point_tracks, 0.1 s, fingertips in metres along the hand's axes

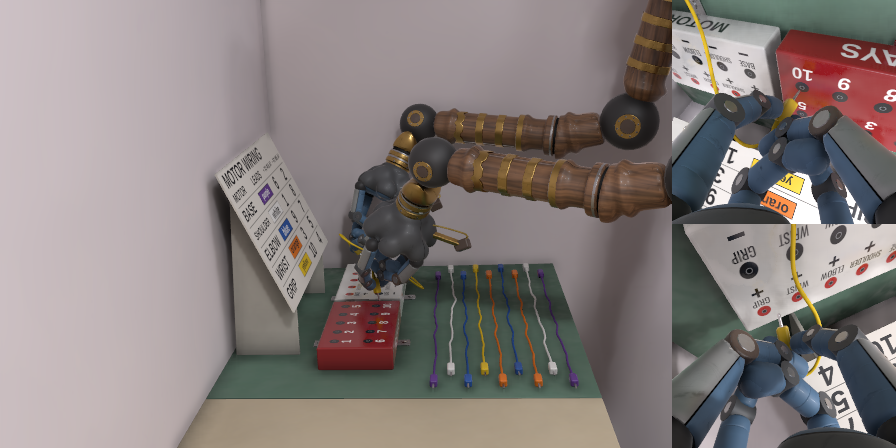R 46 43 1857, -45 89 -1, -79 -40 -47, 0, tips 0 17 151, 10 12 175, 0 -24 111, -14 -4 180. L 75 102 1627, -29 71 64, 54 67 -50, 0, tips 0 -18 148, 14 -1 179, 0 24 111, -13 0 178. Base. Camera 600, -6 -97 -25
0: (383.6, 192.0, 1.858)
1: (361.2, 245.6, 1.861)
2: (353.7, 241.8, 1.852)
3 thumb: (0.000, 0.017, 0.151)
4 index: (0.010, 0.012, 0.175)
5 middle: (0.000, -0.024, 0.111)
6 ring: (-0.014, -0.004, 0.180)
10: (398.8, 232.3, 1.550)
11: (379.5, 282.9, 1.622)
12: (373.2, 275.1, 1.632)
13 thumb: (0.000, -0.018, 0.148)
14 index: (0.014, -0.001, 0.179)
15 middle: (0.000, 0.024, 0.111)
16 ring: (-0.013, 0.000, 0.178)
base: (0.000, 0.000, 0.000)

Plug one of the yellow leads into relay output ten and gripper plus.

3 thumb: (0.000, 0.021, 0.148)
4 index: (0.008, 0.011, 0.174)
5 middle: (0.000, -0.026, 0.114)
6 ring: (-0.010, -0.002, 0.178)
10: (400.5, 236.5, 1.547)
11: (379.5, 285.3, 1.621)
12: (373.3, 277.0, 1.631)
13 thumb: (0.000, -0.021, 0.146)
14 index: (0.007, -0.001, 0.175)
15 middle: (0.000, 0.026, 0.113)
16 ring: (-0.006, 0.000, 0.174)
